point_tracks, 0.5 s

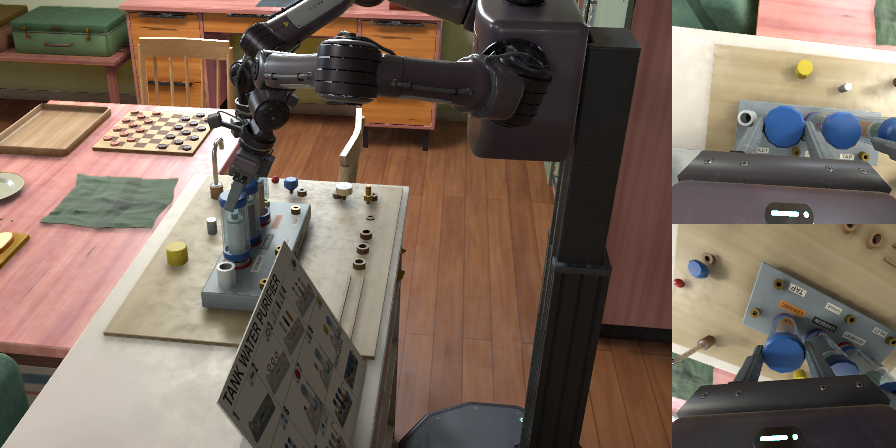R -178 -128 1745, 0 87 49, 36 46 -81, 57. L -201 -53 1584, -37 78 50, 14 -49 86, 56. Base. Camera 922, 0 -87 -49
0: (251.2, 113.2, 1.686)
1: (248.9, 157.7, 1.776)
2: (258.8, 171.8, 1.714)
10: (252.8, 146.3, 1.523)
11: (238.4, 187.9, 1.617)
12: (228.8, 205.5, 1.551)
base: (0.000, 0.000, 0.000)

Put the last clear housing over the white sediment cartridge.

0: (251.7, 113.9, 1.687)
1: (249.7, 158.7, 1.776)
2: (259.2, 172.1, 1.716)
10: (252.5, 148.1, 1.525)
11: (237.9, 190.0, 1.616)
12: (228.7, 206.9, 1.553)
